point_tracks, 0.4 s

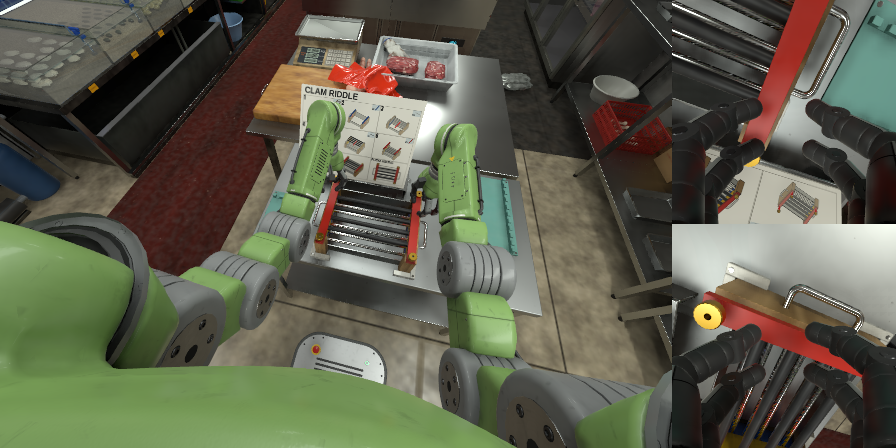R 274 -59 779, 0 51 86, 19 85 -50, 32, tips 18 -24 146, 18 24 146, -18 24 146, -18 -24 146. L -24 -132 822, 0 51 86, -99 12 -7, 32, tips 19 24 146, 18 -24 146, -18 -24 147, -18 24 146. Base. Head 13 60. Camera 801, 0 -50 -87
0: (434.5, 179.3, 0.675)
1: (418.4, 197.7, 0.792)
2: (424.4, 211.1, 0.766)
3: (0.018, -0.024, 0.146)
4: (0.018, 0.024, 0.146)
5: (-0.018, 0.024, 0.146)
6: (-0.018, -0.024, 0.146)
10: (326.8, 157.2, 0.718)
11: (320.1, 184.4, 0.820)
12: (335.5, 182.8, 0.824)
13: (0.019, 0.024, 0.146)
14: (0.018, -0.024, 0.146)
15: (-0.018, -0.024, 0.147)
16: (-0.018, 0.024, 0.146)
base: (0.000, 0.000, 0.000)
head: (0.228, 1.045)

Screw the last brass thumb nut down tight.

0: (433.7, 171.2, 0.695)
1: (413.5, 192.8, 0.806)
2: (428.6, 199.9, 0.792)
3: (0.018, -0.025, 0.147)
4: (0.018, 0.025, 0.146)
5: (-0.018, 0.023, 0.146)
6: (-0.018, -0.023, 0.146)
10: (329.5, 149.1, 0.740)
11: (325.4, 180.3, 0.834)
12: (334.7, 171.1, 0.855)
13: (0.019, 0.023, 0.146)
14: (0.018, -0.025, 0.146)
15: (-0.018, -0.023, 0.146)
16: (-0.018, 0.023, 0.146)
head: (0.226, 1.042)
